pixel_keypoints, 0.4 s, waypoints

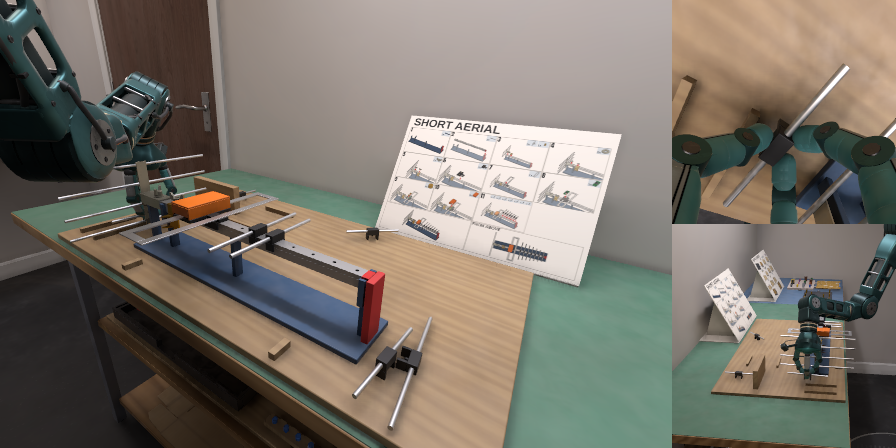R -401 -27 712, 2 94 34, 85 16 -50, 15, tips 0 -18 153, 14 8 151, -11 7 151. Base. Camera 315, 5 -92 -38

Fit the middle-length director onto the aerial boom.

R304397503314478498319480508t500511495i497493497m500497499 B500500500
